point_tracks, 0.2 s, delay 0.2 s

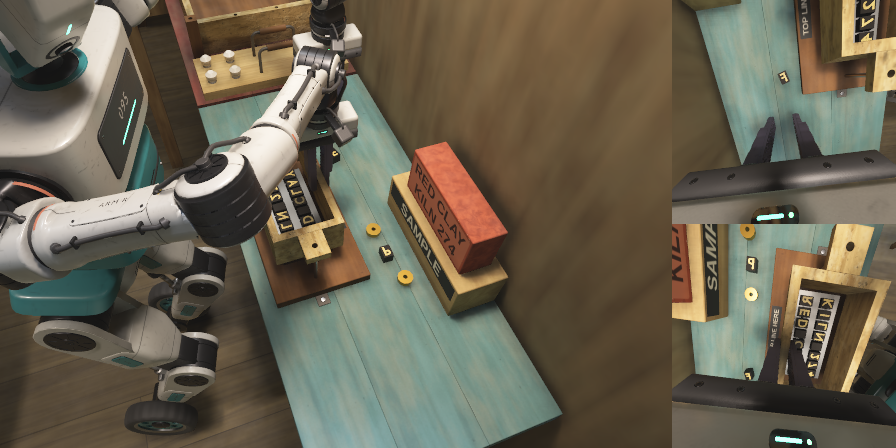R -33 -82 957, -2 57 82, -94 27 -21, 14. L -21 -269 1094, -3 58 82, -93 28 -23, 33. Base. Camera 845, 3 -57 -82
0: (317.0, 135.2, 0.858)
1: (325.9, 177.9, 0.960)
2: (309.3, 182.3, 0.953)
10: (326.3, 54.1, 0.996)
11: (314.1, 103.4, 1.088)
12: (336.8, 98.0, 1.100)
base: (0.000, 0.000, 0.000)

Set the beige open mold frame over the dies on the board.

0: (317.3, 139.4, 0.867)
1: (322.4, 182.2, 0.967)
2: (312.5, 184.8, 0.963)
10: (326.2, 54.1, 0.995)
11: (314.0, 103.4, 1.087)
12: (336.7, 98.0, 1.100)
